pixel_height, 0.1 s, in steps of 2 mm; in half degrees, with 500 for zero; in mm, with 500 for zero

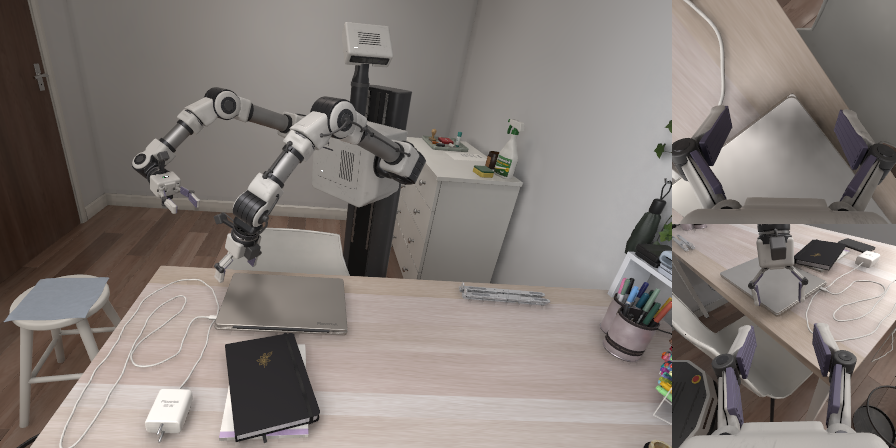R -394 457 985, 72 27 -63, -66 0 -75, 56. L -221 580 851, -25 95 19, 62 0 79, 96. Camera 1353, 4 44 90, 100 -8 0

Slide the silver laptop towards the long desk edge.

R184204448500500500500 L235273383
